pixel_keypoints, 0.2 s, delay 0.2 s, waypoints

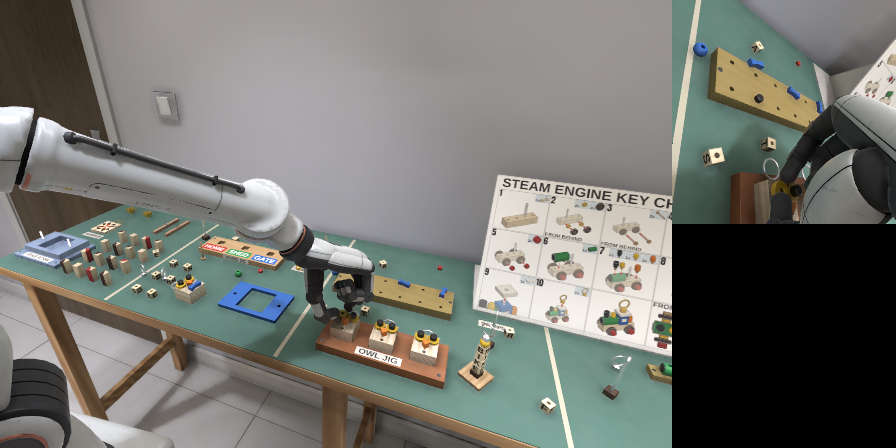R 16 183 707, 16 95 27, 80 -29 53, 4, tips 24 48 155, 25 84 157, 10 63 96, -14 59 85, -31 57 77. Camera 530, 2 -89 -45

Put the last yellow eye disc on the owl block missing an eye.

R496556504503640505511634500t500502499i500498499m500500500r500501499l501500500
